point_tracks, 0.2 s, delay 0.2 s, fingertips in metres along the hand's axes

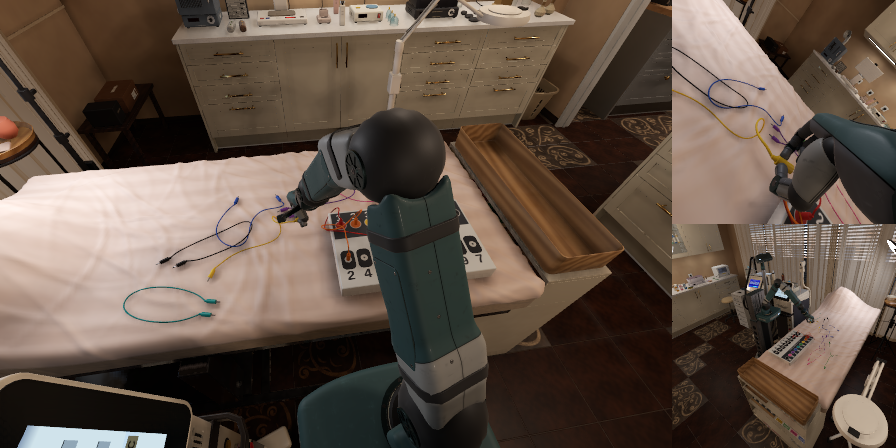R -107 -11 865, 0 66 75, -42 -68 60, 1, tips 16 34 107, 19 54 109, 6 45 63. Base. Head -12 49. Camera 798, 0 -66 -75
0: (294.2, 188.7, 0.775)
1: (299.7, 221.6, 0.859)
2: (297.3, 216.8, 0.872)
3 thumb: (0.016, 0.034, 0.107)
4 index: (0.019, 0.054, 0.109)
5 middle: (0.006, 0.045, 0.063)
base: (0.000, 0.000, 0.000)
head: (-0.214, 0.854)

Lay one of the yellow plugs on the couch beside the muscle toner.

0: (308.3, 211.1, 0.850)
1: (311.9, 239.4, 0.934)
2: (309.8, 234.8, 0.946)
3 thumb: (0.015, 0.037, 0.104)
4 index: (0.022, 0.042, 0.100)
